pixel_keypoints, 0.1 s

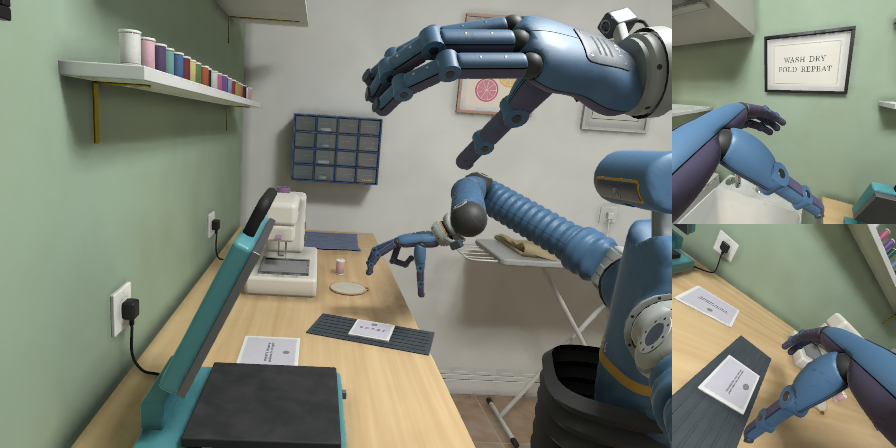R 149 143 1239, -36 91 19, -89 -40 21, 116, tips 15 -27 139, 24 111 142, 6 111 142, -9 31 70. L 80 -85 425, -75 39 53, 65 34 67, 116, tips 15 27 139, 23 -111 142, 6 -111 142, -11 -111 137. Camera 508, 6 -98 -20

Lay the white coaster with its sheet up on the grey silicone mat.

R584512500588595498539557497t500500500i500500500m500500500r500500500 L730229500628402500544287500
